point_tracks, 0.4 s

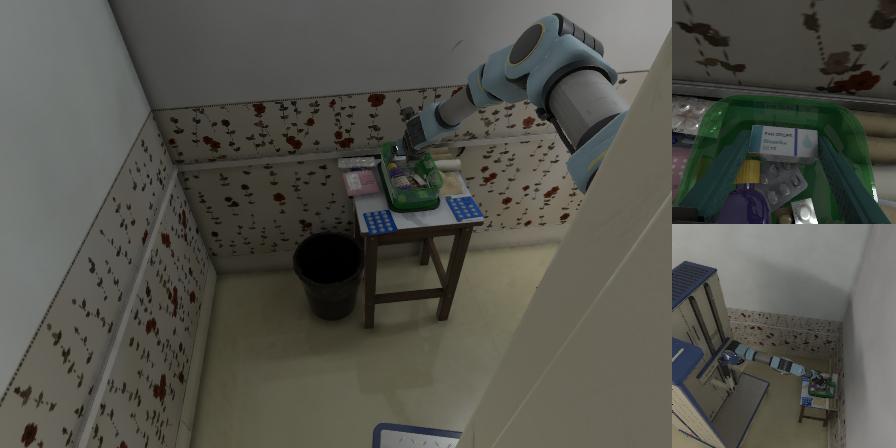R 197 -194 1152, -3 8 100, 100 -9 4, 69. Camera 1185, -4 -72 -69
0: (411.1, 145.4, 1.032)
1: (386.9, 158.2, 1.150)
2: (417.1, 155.6, 1.153)

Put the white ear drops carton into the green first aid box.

0: (410.9, 146.3, 1.033)
1: (385.8, 159.1, 1.151)
2: (417.9, 156.3, 1.154)
